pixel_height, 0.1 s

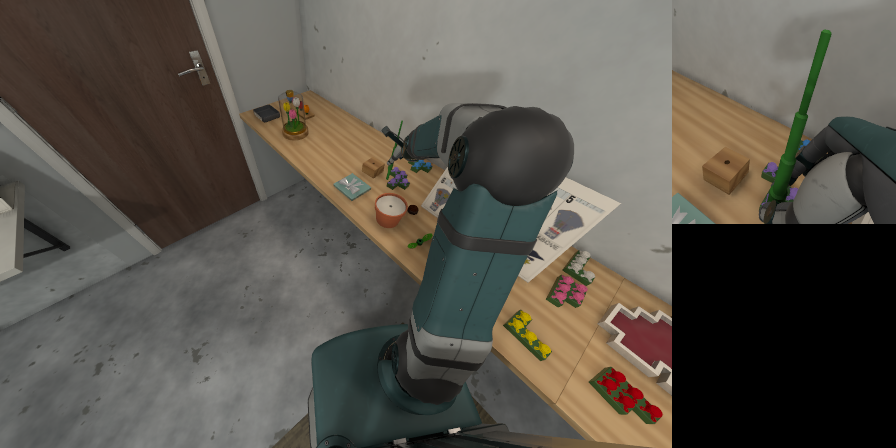R 191 498 669, -38 86 33, 65 -1 76, 3, tips 15 34 124, 17 59 125, 7 45 63. Base. Head -8 52. Camera 704, 0 78 62, 100 0 0

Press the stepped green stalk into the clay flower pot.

R396168216498502500497t502515495i502486494m500500500 B500500500
